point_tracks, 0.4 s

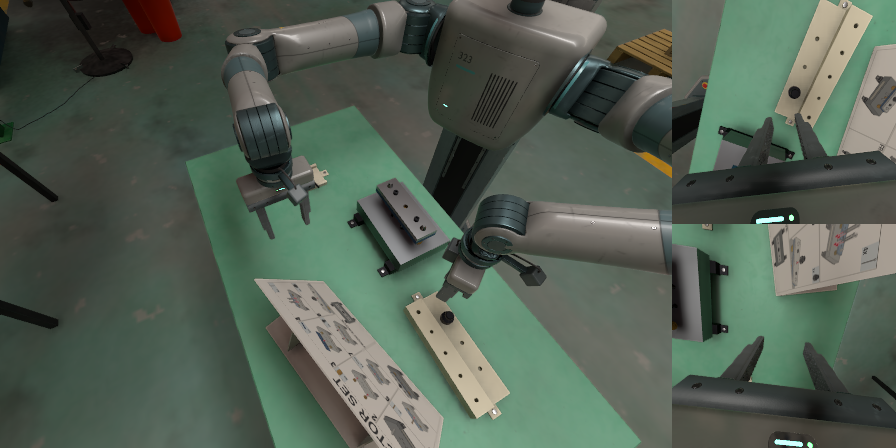R -106 2 660, 1 54 84, -90 38 -23, 72. L 244 137 656, 1 53 85, -53 72 -44, 40. Base. Camera 741, -1 -54 -84
0: (278.0, 189.7, 0.559)
1: (306.3, 216.2, 0.671)
2: (267.5, 232.0, 0.649)
10: (466.2, 262.9, 0.554)
11: (441.2, 296.8, 0.643)
12: (451.2, 274.8, 0.670)
base: (0.000, 0.000, 0.000)

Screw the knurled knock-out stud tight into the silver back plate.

0: (278.0, 189.8, 0.559)
1: (306.3, 216.2, 0.671)
2: (267.5, 232.1, 0.649)
10: (472.0, 289.1, 0.560)
11: (456.2, 321.2, 0.646)
12: (446.4, 294.7, 0.677)
